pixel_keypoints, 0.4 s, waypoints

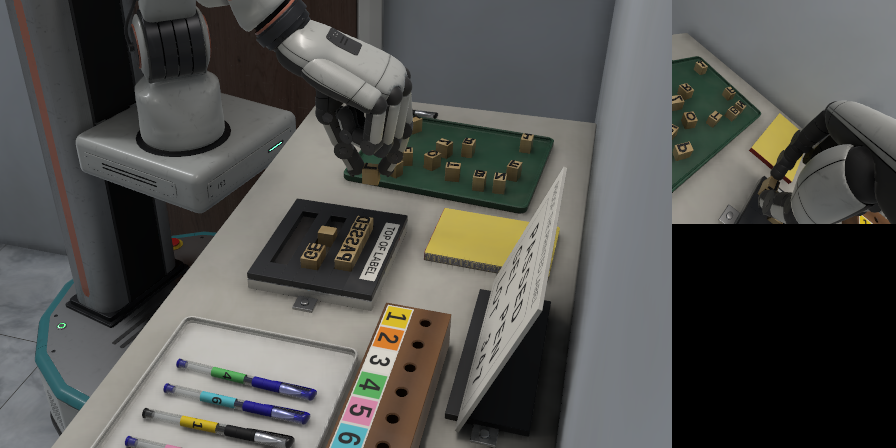R 42 -74 1018, 10 83 54, 98 3 -22, 3, tips 30 47 177, 29 84 178, 7 57 90, -14 54 83, -30 54 78. Camera 598, -2 -83 -55

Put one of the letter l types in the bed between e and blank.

R480328447482468450496469450t500505499i500495498m500500500r500500500l501500500
